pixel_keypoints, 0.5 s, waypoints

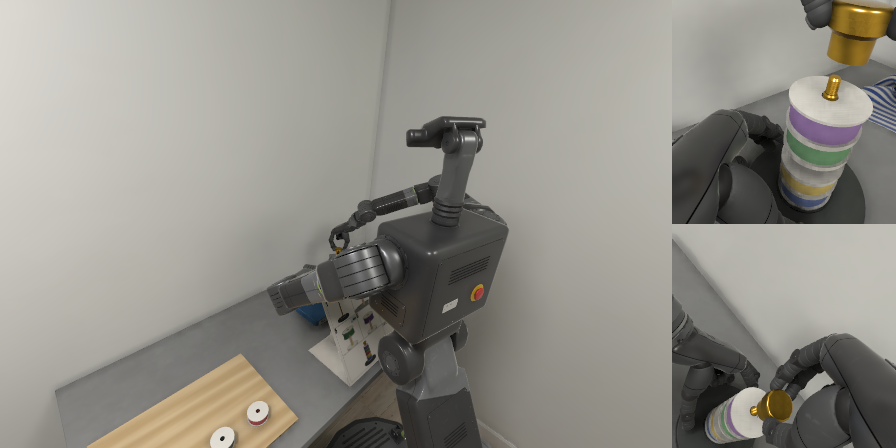R 13 108 1328, -6 91 41, -91 -22 36, 23, tips 15 27 124, 24 65 126, 6 65 125, -11 43 56, -22 42 51. L -19 249 1380, 54 58 61, 41 45 -79, 84, tips 13 0 125, 24 -99 126, 5 -98 125, -10 -40 66, -21 -39 59. Base. Camera 828, 6 -91 -41

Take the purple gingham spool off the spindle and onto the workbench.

R523488507523527509518524505t502516496i498490497m500493498r500500500l500500500 L480533482501562479494547475t502496500i500507500m501508500r500499500l500500501
